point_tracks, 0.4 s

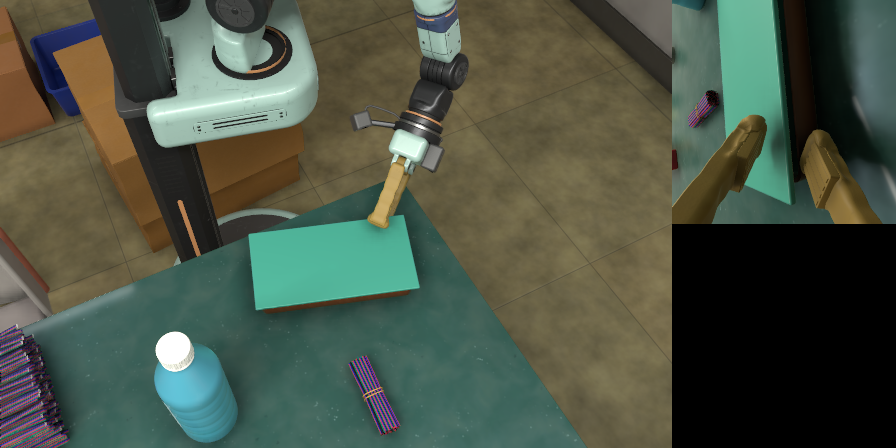R 67 -11 913, -37 92 11, 23 -2 97, 26. Camera 803, 0 -55 -84
0: (414.2, 137.0, 0.900)
1: (379.2, 215.2, 0.891)
2: (384.3, 214.9, 0.935)

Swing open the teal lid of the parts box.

0: (417.8, 123.1, 0.819)
1: (388.2, 213.1, 0.829)
2: (387.0, 204.6, 0.874)
